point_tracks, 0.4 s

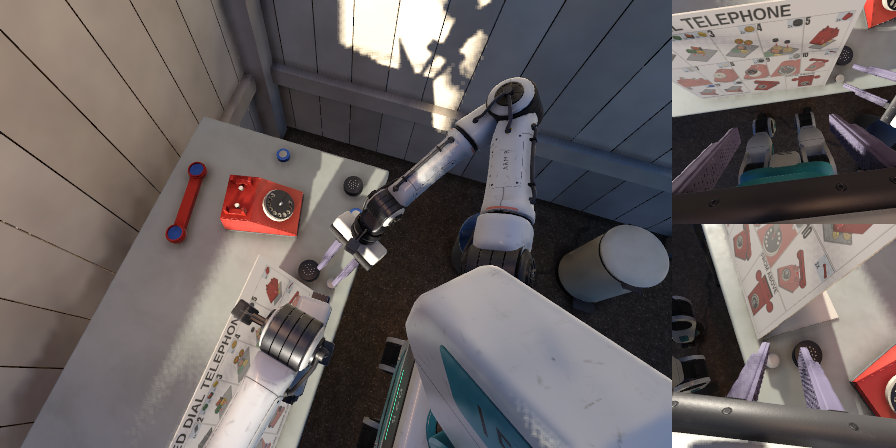R -15 120 987, -45 59 67, -68 -71 18, 42. L -48 224 708, 1 36 93, 33 -88 34, 128. Base. Camera 1058, -1 -36 -93
0: (352.2, 244.4, 0.906)
1: (337.5, 280.7, 0.981)
2: (320.7, 262.3, 0.992)
10: (302.1, 344.5, 0.596)
11: (322.2, 309.6, 0.732)
12: (293.0, 392.4, 0.683)
base: (0.000, 0.000, 0.000)

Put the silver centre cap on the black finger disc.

0: (351.7, 249.7, 0.932)
1: (338.8, 286.8, 1.002)
2: (323.3, 268.4, 1.019)
10: (302.0, 344.6, 0.596)
11: (322.2, 309.7, 0.732)
12: (293.0, 392.5, 0.683)
